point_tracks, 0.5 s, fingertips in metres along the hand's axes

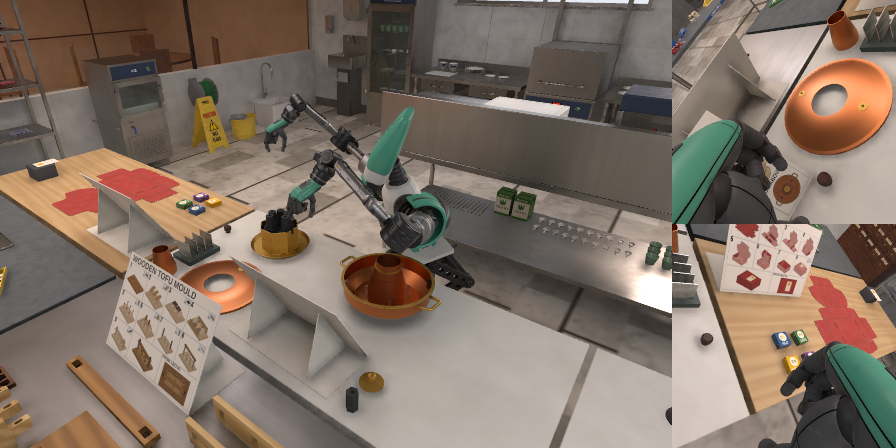R -263 -327 1929, 0 88 48, -100 2 -4, 28, tips 15 17 124, 15 77 125, 7 43 74, -10 40 66, -21 39 60. L -117 -29 1498, 0 88 48, 94 -16 29, 31, tips 15 -15 124, 15 -78 125, 6 -44 74, -10 -40 66, -21 -39 60. Base. Camera 981, 0 -88 -48
0: (273.0, 120.8, 1.871)
1: (280.3, 147.9, 1.930)
2: (269.2, 148.0, 1.928)
3 thumb: (0.015, 0.017, 0.124)
4 index: (0.015, 0.077, 0.125)
5 middle: (0.007, 0.043, 0.074)
6 ring: (-0.010, 0.040, 0.066)
7 little: (-0.021, 0.039, 0.060)
10: (299.1, 181.8, 1.440)
11: (307.6, 213.4, 1.505)
12: (293.1, 215.7, 1.490)
13 thumb: (0.015, -0.015, 0.124)
14 index: (0.015, -0.078, 0.125)
15 middle: (0.006, -0.044, 0.074)
16 ring: (-0.010, -0.040, 0.066)
17 little: (-0.021, -0.039, 0.060)
base: (0.000, 0.000, 0.000)

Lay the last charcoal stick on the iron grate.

0: (273.0, 120.7, 1.871)
1: (280.4, 147.8, 1.930)
2: (269.1, 148.0, 1.928)
4 index: (0.015, 0.076, 0.125)
6 ring: (-0.010, 0.040, 0.065)
7 little: (-0.021, 0.039, 0.059)
10: (310.5, 184.3, 1.367)
11: (319.3, 217.3, 1.432)
12: (304.1, 219.7, 1.418)
14 index: (0.015, -0.079, 0.125)
